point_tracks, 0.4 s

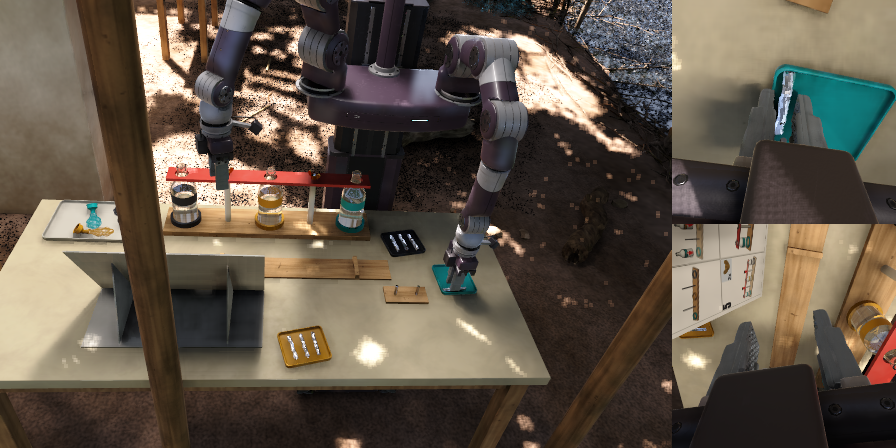R -275 -109 1274, -10 78 62, -40 -60 69, 50. L 328 164 1509, -10 77 63, -16 -63 76, 18. Base. Camera 1071, 10 -78 -62
0: (215.8, 131.7, 1.199)
1: (221.7, 185.0, 1.250)
2: (214.2, 168.9, 1.298)
10: (463.3, 250.0, 1.434)
11: (450.4, 277.1, 1.524)
12: (454.9, 286.9, 1.495)
base: (0.000, 0.000, 0.000)

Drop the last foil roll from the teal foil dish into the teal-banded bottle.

0: (215.9, 131.6, 1.200)
1: (221.7, 184.8, 1.250)
2: (214.2, 168.8, 1.298)
10: (461.2, 252.1, 1.446)
11: (448.6, 279.0, 1.535)
12: (453.0, 288.8, 1.506)
